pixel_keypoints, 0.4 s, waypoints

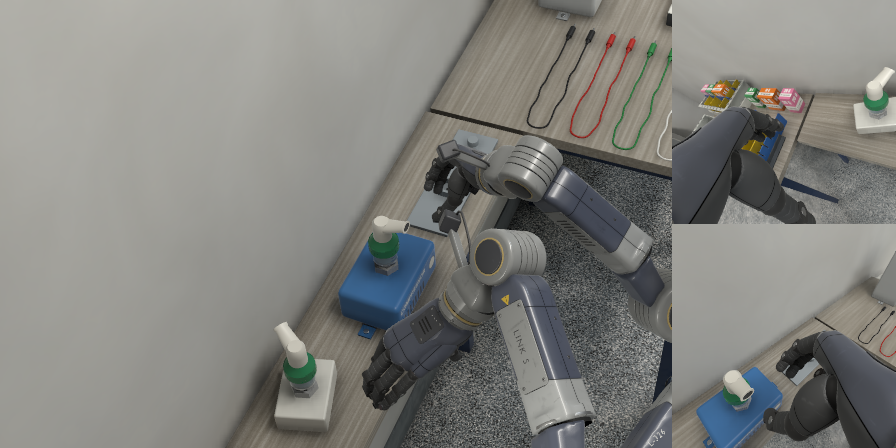R 152 -37 1683, -43 61 67, -3 -75 66, 44, tips 15 17 124, 23 76 125, 6 76 125, -10 40 66, -21 39 60. L 100 189 1448, 6 60 80, 94 -31 17, 96, tips 15 12 123, 21 -106 124, 4 -106 125, -13 -107 122, -28 -104 102. Base. Camera 1497, -11 -65 -75

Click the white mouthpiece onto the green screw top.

R652384499611483498606439496t500500500m500500500r500500500l501500499 L575641500616693500534737500 B500500500
